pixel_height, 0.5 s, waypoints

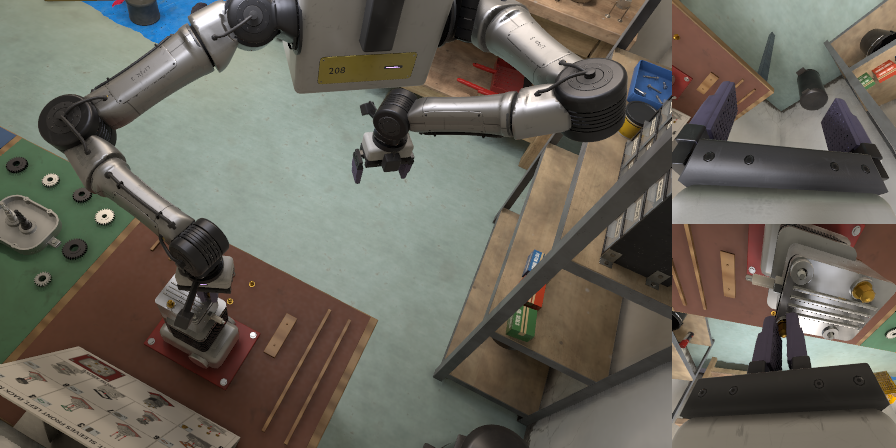R -141 916 415, 0 100 0, -100 0 3, 10. L 194 845 685, 0 100 0, 98 0 22, 94. Base. Camera 1164, 10 84 54, 99 -12 0

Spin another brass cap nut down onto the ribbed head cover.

R209290247500634500499 L379170319 B500500500
